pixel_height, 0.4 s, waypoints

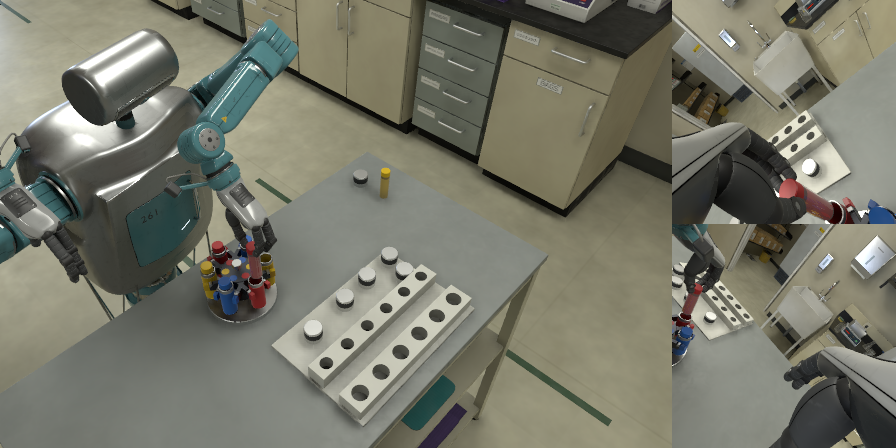R -464 694 625, 0 100 0, 82 0 -57, 96, tips 15 -12 123, 21 106 124, 4 106 125. L -161 799 747, 0 100 0, -83 0 56, 17, tips 15 -30 124, 22 -63 125, 4 -62 125. Base. Camera 1016, 0 70 71, 100 -1 0

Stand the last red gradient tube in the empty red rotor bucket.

R056255322t500500500i500500500 L250256188498500500485t502486496i499509497m500504498 B500500500
